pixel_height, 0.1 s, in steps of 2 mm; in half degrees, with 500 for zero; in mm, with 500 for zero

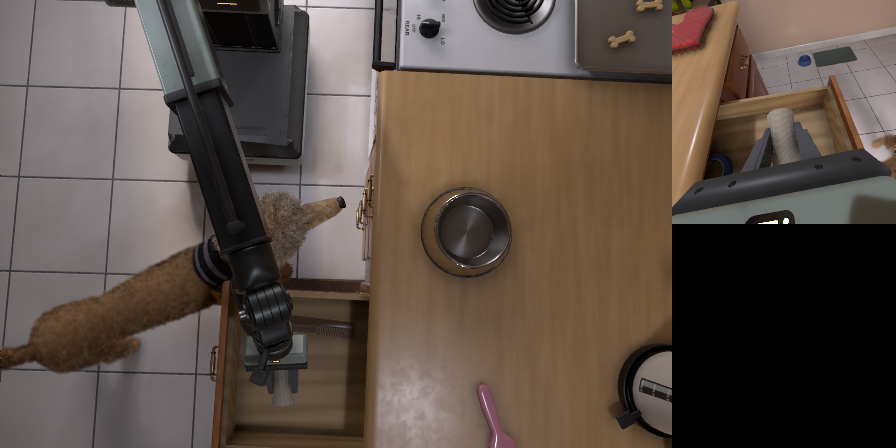R -100 985 -222, 3 76 -65, -100 0 -4, 34. Camera 1925, 1 100 10, 100 -1 0

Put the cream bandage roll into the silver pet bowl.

R280387484500500500498
